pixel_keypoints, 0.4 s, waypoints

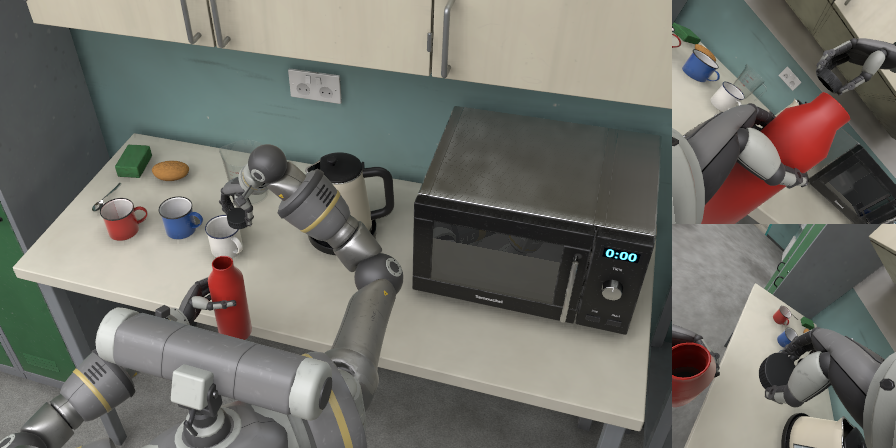R -203 -16 1616, 5 74 67, -77 -40 50, 42, tips 13 13 104, 17 69 105, 3 68 105, -10 59 101, -23 62 92. L -226 140 1627, 98 -17 11, 19 65 -73, 65, tips 13 -2 105, 17 -82 106, 3 -77 105, -11 -78 102, -24 -80 89. Camera 1368, -5 -74 -67

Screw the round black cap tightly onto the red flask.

R380452466399526471381514464t503541483i499472493m500483495r500497499l500500500 L337611499395615503391579496t502453488i501520502m501513499r501507500l500503501
